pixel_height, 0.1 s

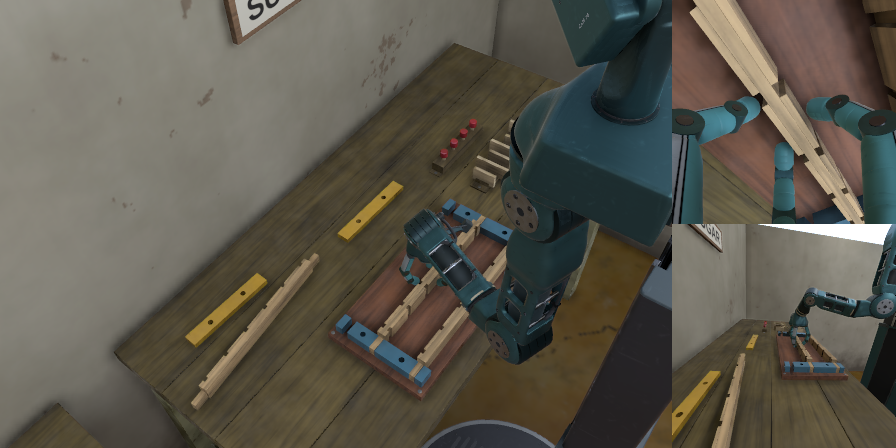R 120 1209 851, 4 100 -4, -17 -4 -98, 48, tips 0 -33 153, 28 16 152, -28 16 152. Base. Camera 1260, -6 77 64, 100 7 0

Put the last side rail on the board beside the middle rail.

R428272054500500500499t500501500i500500500m500500500 B500500500
